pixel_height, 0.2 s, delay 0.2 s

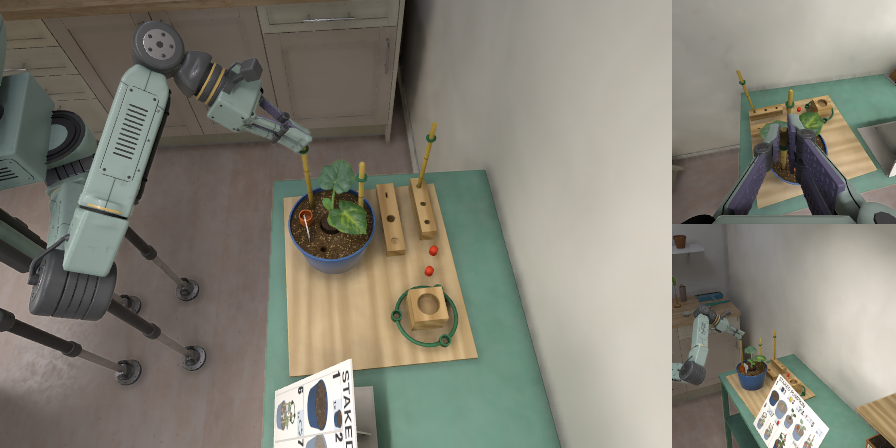R -85 542 487, 77 62 -13, -16 0 -99, 8. Base. Camera 881, -3 87 50, 100 4 0

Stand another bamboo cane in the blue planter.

R301143318500500502492 B500500500
